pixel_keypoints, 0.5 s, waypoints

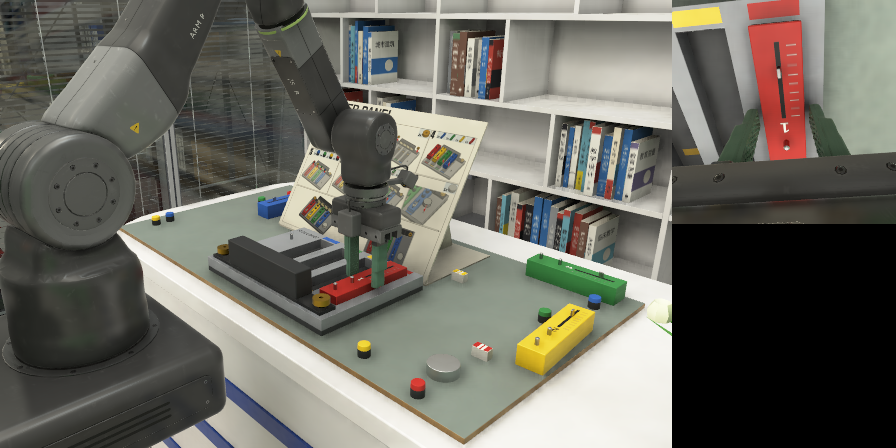R 47 80 964, 1 94 34, 66 25 -71, 48. Base. Camera 465, -1 -94 -34

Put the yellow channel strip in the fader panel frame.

R576443439555545446593567438 B500500500
